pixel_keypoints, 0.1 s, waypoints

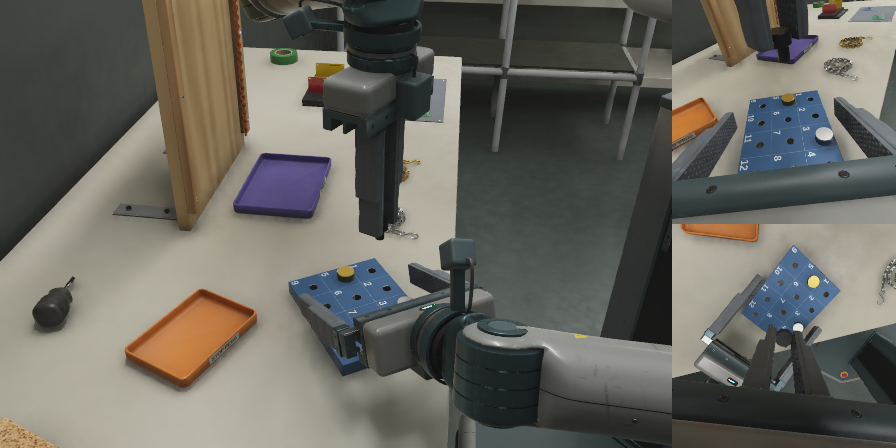R 45 -8 717, 2 85 53, 55 -45 70, 20. L 32 76 783, -38 -17 91, 91 -23 34, 128. Camera 535, -1 -84 -54

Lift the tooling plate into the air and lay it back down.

R544327499537494509547480489 L577672519582599516468648516
